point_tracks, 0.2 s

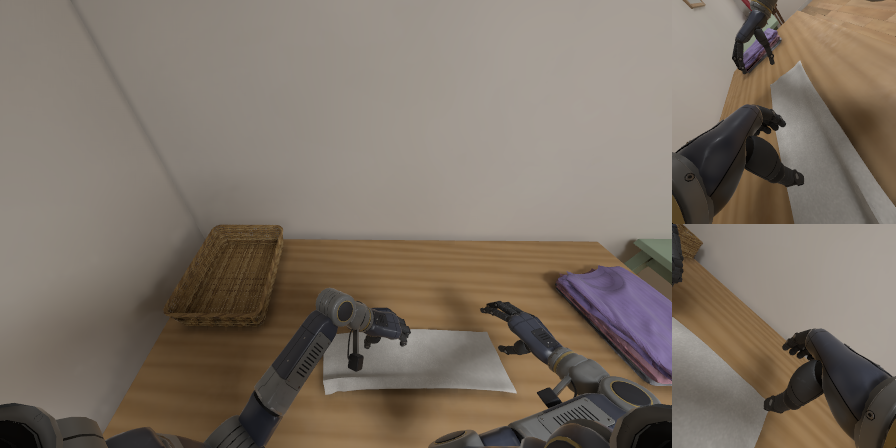R 431 285 609, -12 35 93, -23 -92 32, 83, tips 15 -3 124, 21 96 125, 4 96 125, -13 96 121, -27 95 107. L 133 325 613, 10 73 67, -99 13 1, 82, tips 15 1 125, 21 -94 126, 4 -97 125, -12 -98 122, -28 -98 106. Base. Head 0 42. Camera 1542, 0 -74 -67
0: (535.9, 332.2, 0.498)
1: (502.7, 348.6, 0.592)
2: (485.2, 308.0, 0.625)
3: (0.015, -0.003, 0.124)
4: (0.021, 0.096, 0.125)
5: (0.004, 0.096, 0.125)
6: (-0.013, 0.096, 0.121)
7: (-0.027, 0.095, 0.107)
10: (386.0, 322.8, 0.533)
11: (365.3, 344.2, 0.614)
12: (402.2, 339.5, 0.613)
13: (0.015, 0.001, 0.125)
14: (0.021, -0.094, 0.126)
15: (0.004, -0.097, 0.125)
16: (-0.012, -0.098, 0.122)
17: (-0.028, -0.098, 0.106)
base: (0.000, 0.000, 0.000)
head: (0.001, 0.732)

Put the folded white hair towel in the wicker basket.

0: (535.9, 332.2, 0.498)
1: (502.6, 348.5, 0.592)
2: (485.2, 308.1, 0.625)
7: (-0.027, 0.097, 0.107)
10: (403.6, 327.8, 0.536)
11: (380.2, 347.3, 0.618)
12: (415.3, 344.6, 0.617)
13: (0.015, -0.005, 0.125)
14: (0.021, -0.093, 0.126)
15: (0.004, -0.094, 0.125)
16: (-0.012, -0.096, 0.122)
17: (-0.028, -0.097, 0.106)
head: (0.001, 0.735)
